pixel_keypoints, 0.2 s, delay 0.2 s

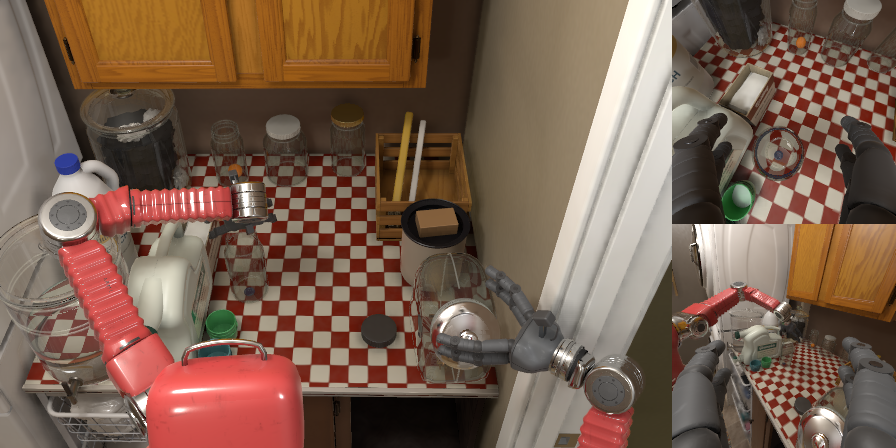R 215 140 1113, -78 -38 50, 60 -67 44, 126, tips 18 -74 147, 18 74 147, -18 74 147, -18 -74 147. L -216 -10 1576, -20 14 97, 94 -26 23, 126, tips 18 72 147, 18 -72 147, -18 -71 147, -18 72 147. Camera 1343, -2 -70 -71

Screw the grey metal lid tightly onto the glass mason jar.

R701680500608679500655581500 L431482482451486481403518483t500486500i500514500m500512500r500487500
